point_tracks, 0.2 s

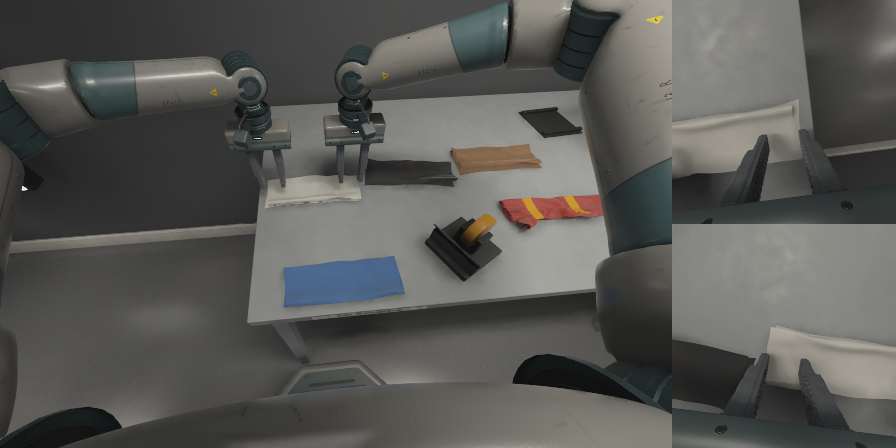R 39 -125 684, 0 58 82, -100 8 -5, 40. L -164 -109 674, 0 58 82, -100 8 -6, 41. Base. Head -6 54. Camera 1385, 0 -58 -82
0: (352.2, 136.7, 0.586)
1: (361.1, 174.7, 0.685)
2: (338.3, 176.2, 0.682)
10: (261.0, 142.6, 0.576)
11: (260.0, 181.9, 0.672)
12: (283.6, 180.2, 0.675)
base: (0.000, 0.000, 0.000)
head: (-0.099, 0.949)

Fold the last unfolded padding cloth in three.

0: (349.9, 141.1, 0.597)
1: (359.0, 177.7, 0.697)
2: (336.6, 179.2, 0.694)
10: (263.7, 146.3, 0.587)
11: (262.3, 184.3, 0.684)
12: (285.5, 182.7, 0.687)
